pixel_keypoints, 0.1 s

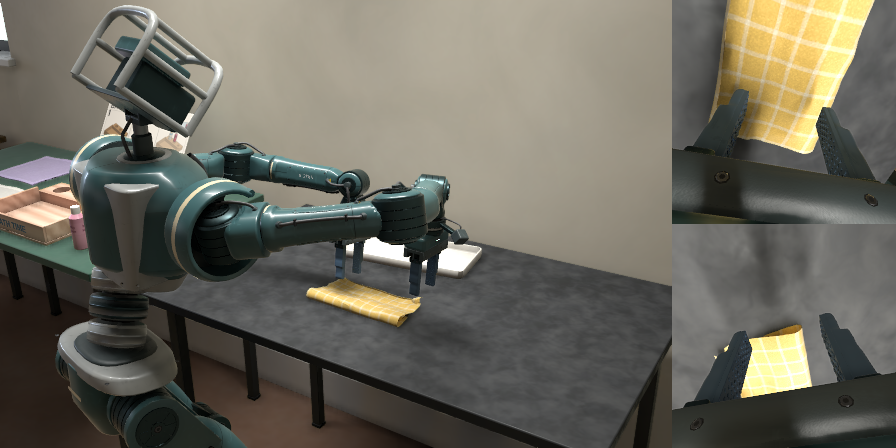R 184 128 1599, -5 95 32, -57 23 -79, 60. L 30 110 1776, -5 98 20, -57 13 -81, 60. Base. Camera 1620, -3 -92 -38

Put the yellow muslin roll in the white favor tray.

R587514462593586466575606465 L516503479503584482522573483 B500500500
